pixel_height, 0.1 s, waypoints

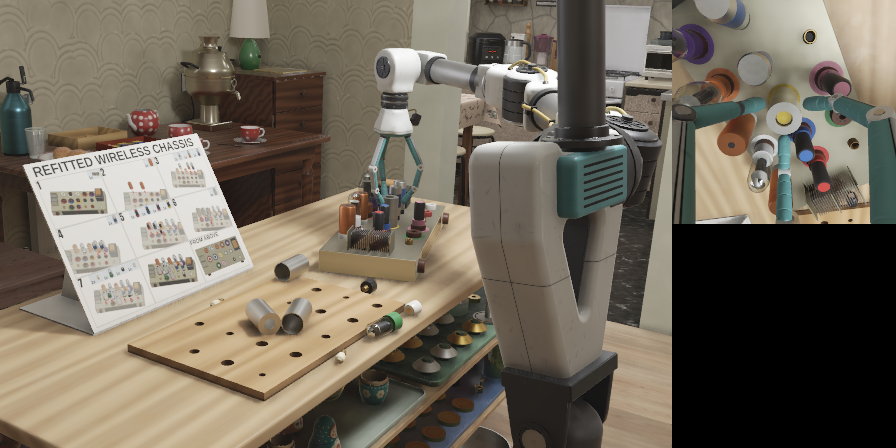R 135 432 1727, 0 100 -1, 30 -1 -95, 48, tips 0 -30 199, 26 15 199, -26 15 199. Base. Camera 548, 1 28 96, 100 -3 0

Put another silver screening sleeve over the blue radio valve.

R377183156497482505504t500498500i501501500m498501500 B500500500
